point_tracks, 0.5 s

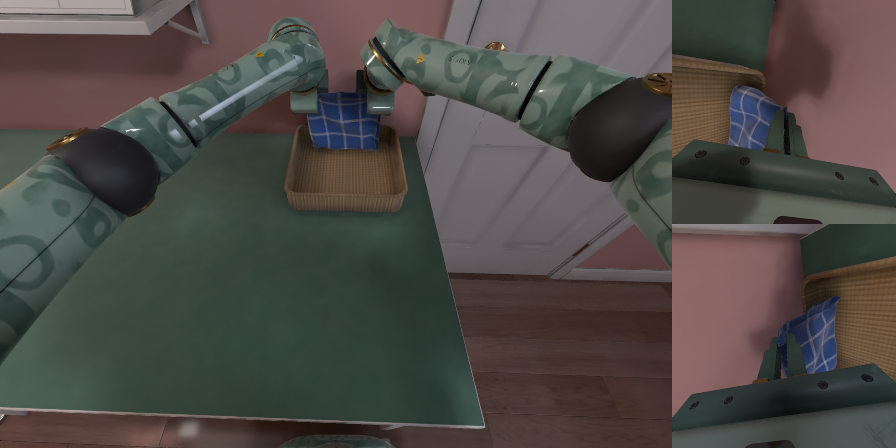R 82 -279 608, 1 -17 98, 0 98 17, 9. L -60 -282 611, 0 -18 98, 0 -98 -18, 4. Base. Head 0 52. Camera 457, 0 -62 -78
0: (381.2, 76.4, 0.490)
1: (372.7, 88.3, 0.605)
2: (372.4, 102.6, 0.610)
10: (301.7, 76.0, 0.493)
11: (307.8, 89.0, 0.609)
12: (308.0, 100.5, 0.613)
base: (0.000, 0.000, 0.000)
head: (-0.001, 0.901)

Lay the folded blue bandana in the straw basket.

0: (383.0, 94.3, 0.475)
1: (373.6, 109.3, 0.593)
2: (373.5, 121.0, 0.595)
10: (300.1, 93.7, 0.477)
11: (306.9, 108.2, 0.595)
12: (307.1, 120.8, 0.598)
